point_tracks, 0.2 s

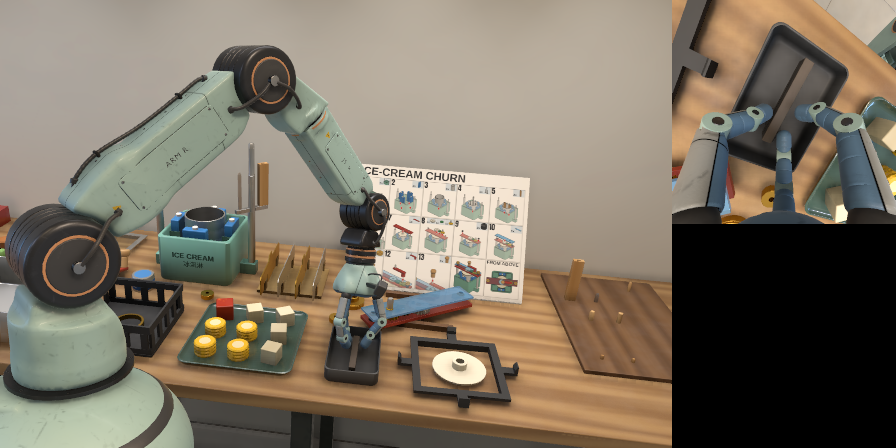R 33 225 1120, -9 100 3, -99 -9 8, 29, tips 0 -23 147, 19 11 146, -19 11 146. Base. Camera 679, 5 -92 -39
0: (357.5, 277.3, 1.117)
1: (364.4, 340.0, 1.118)
2: (339.6, 337.3, 1.122)
3: (0.000, -0.023, 0.147)
4: (0.019, 0.011, 0.146)
5: (-0.019, 0.011, 0.146)
base: (0.000, 0.000, 0.000)

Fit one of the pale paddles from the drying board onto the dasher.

0: (358.3, 267.6, 1.110)
1: (365.3, 330.7, 1.111)
2: (340.2, 328.0, 1.115)
5: (-0.020, 0.011, 0.146)
